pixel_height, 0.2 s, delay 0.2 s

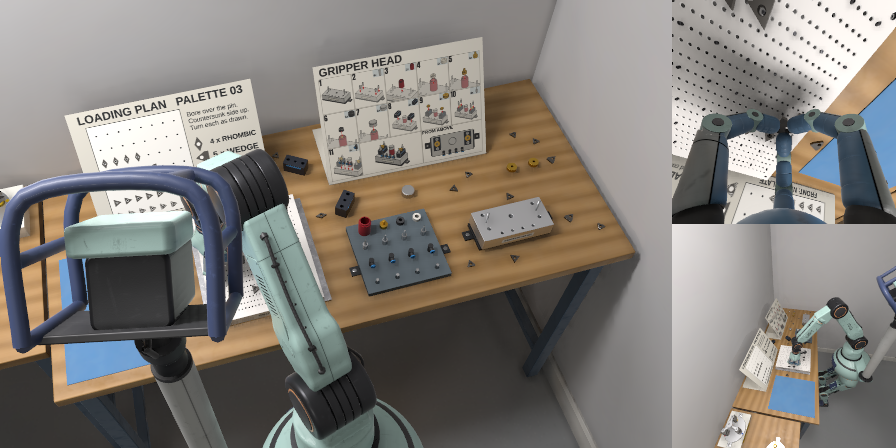R -272 1361 816, -2 100 1, -97 -1 -24, 11, tips 0 -14 132, 11 6 132, -11 6 132. Base. Camera 1409, 0 83 56, 100 1 0

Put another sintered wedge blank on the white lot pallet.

R223263037499496498489t500503497i495497496m505497497 B500500500
